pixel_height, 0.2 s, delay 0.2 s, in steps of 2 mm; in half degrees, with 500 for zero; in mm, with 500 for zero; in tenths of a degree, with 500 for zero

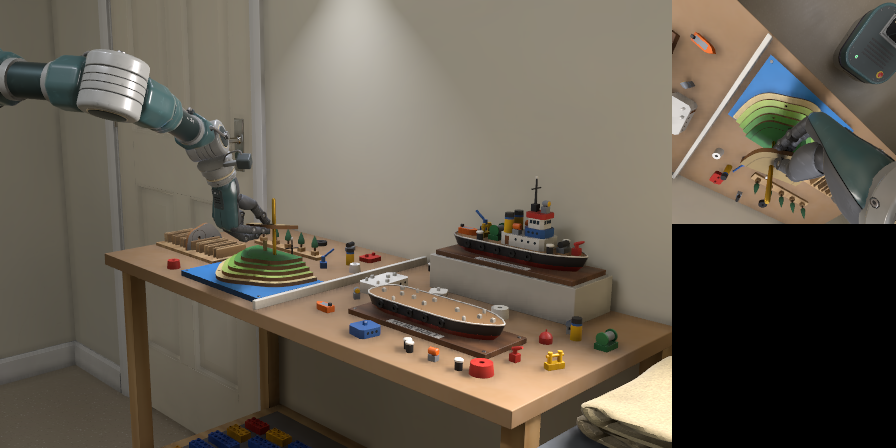R -151 361 1633, 63 47 62, -35 88 -32, 3, tips 14 36 125, 25 53 126, 6 55 126, -10 43 56, -22 42 51. Base. Camera 1279, 0 21 98, 100 0 0

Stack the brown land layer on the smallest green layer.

R262239444497500503497t505521493i496488495m500489494r500499500l501499501 B500500500
